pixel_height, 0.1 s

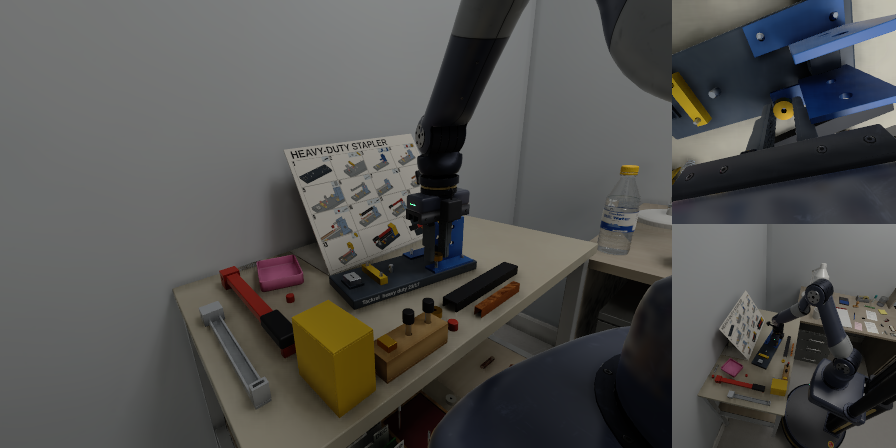R 178 259 566, 0 100 0, 92 0 39, 23. Camera 318, -2 31 95, 100 8 0

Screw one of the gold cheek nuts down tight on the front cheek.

R435254053500500500477
